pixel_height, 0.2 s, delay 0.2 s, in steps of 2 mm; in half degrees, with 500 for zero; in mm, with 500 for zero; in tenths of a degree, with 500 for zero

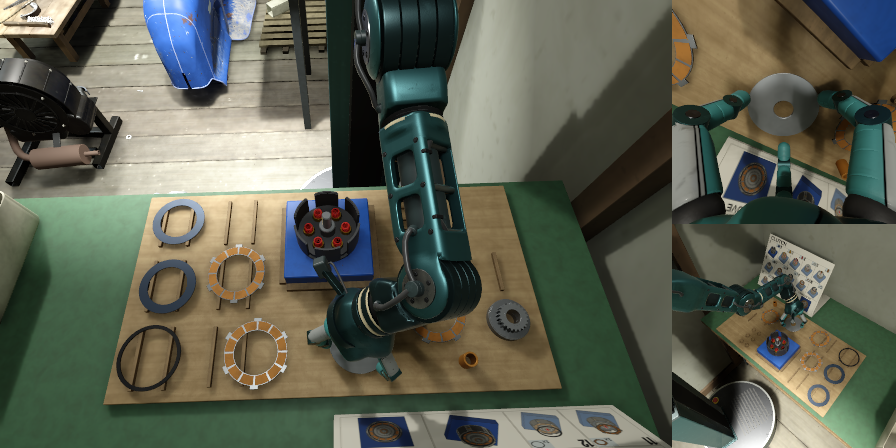R 30 589 108, 1 100 0, 99 -1 12, 88, tips 0 -53 152, 45 26 152, -45 26 152. Base. Camera 1450, -1 89 46, 100 1 0

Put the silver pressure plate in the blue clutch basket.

R359338423500500500501t500500500i500500500m500500500 B500500500
